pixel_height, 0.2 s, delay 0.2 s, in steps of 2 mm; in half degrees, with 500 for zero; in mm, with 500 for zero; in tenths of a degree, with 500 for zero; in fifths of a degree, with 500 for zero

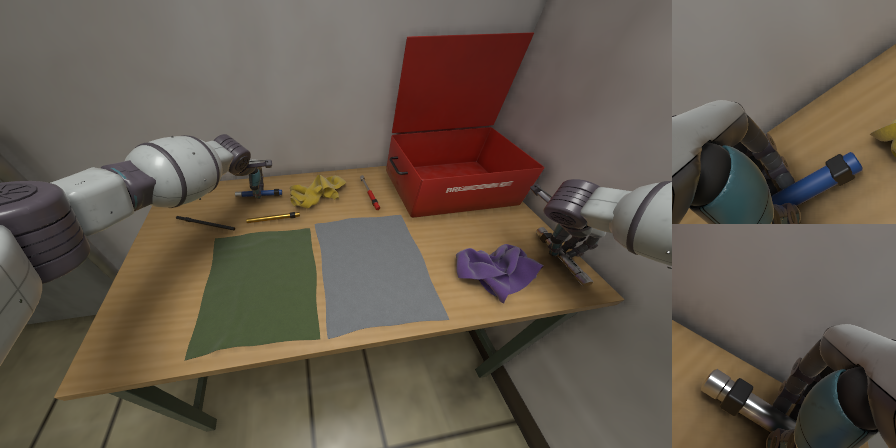R 655 586 478, 8 100 2, 99 -8 12, 16, tips 22 40 153, 29 76 154, 6 76 154. L -286 591 757, -1 100 0, 13 0 -99, 14, tips 22 -42 151, 29 -77 154, 6 -78 154. Base. Head -12 45. Camera 1420, 0 71 71, 100 0 0

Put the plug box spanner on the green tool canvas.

R564244428500498500485t503528490i500481494m500490496 L256187425500500500486t502478492i500516494m500508497 B500500500
